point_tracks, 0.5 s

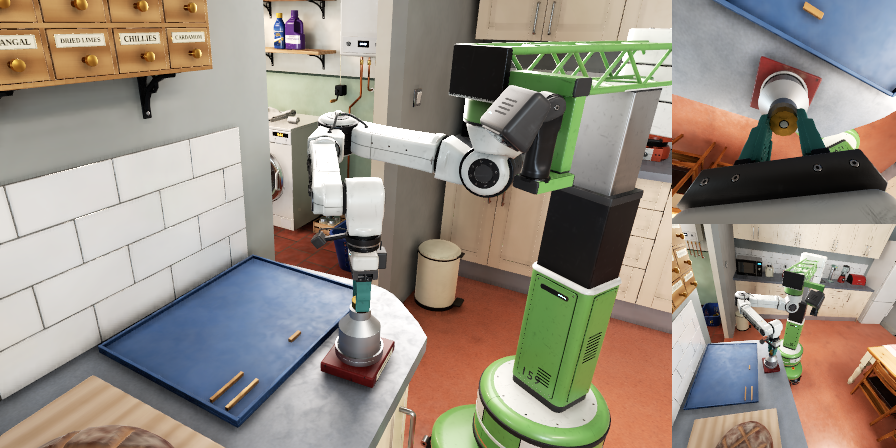R 52 156 973, -1 92 40, -8 -40 92, 36. Base. Camera 689, 1 -92 -40
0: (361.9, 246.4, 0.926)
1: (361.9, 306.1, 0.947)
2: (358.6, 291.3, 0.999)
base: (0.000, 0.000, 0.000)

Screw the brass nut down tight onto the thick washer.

0: (361.5, 246.2, 0.925)
1: (359.9, 301.1, 0.963)
2: (359.5, 295.8, 0.982)
